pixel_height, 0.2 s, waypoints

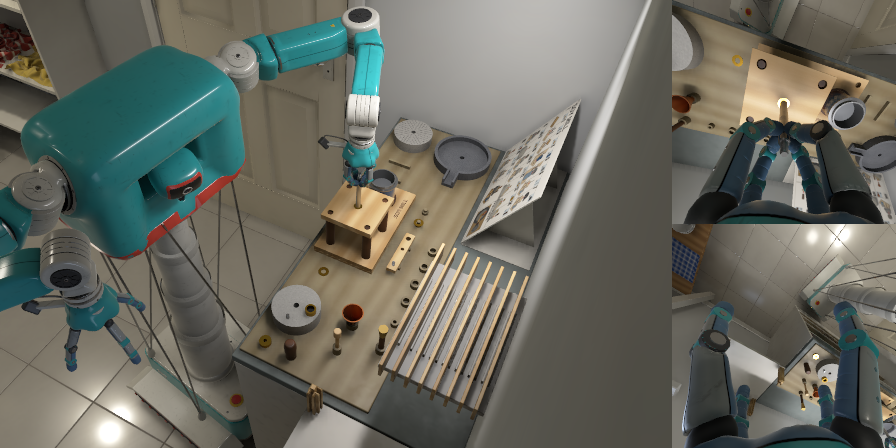R -384 907 525, 0 100 0, 61 0 79, 126, tips 0 -73 123, 72 0 123, 0 72 123, -72 0 123. L 67 1035 1030, 0 100 1, -57 0 82, 6, tips 0 10 122, 10 0 122, 0 -10 123, -10 0 123. Base. Camera 1279, 1 76 65, 100 -1 0

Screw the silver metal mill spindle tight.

R106334372500500500500 L358179244500546500501t500502500i501500500m500499500r499500500 B500500500
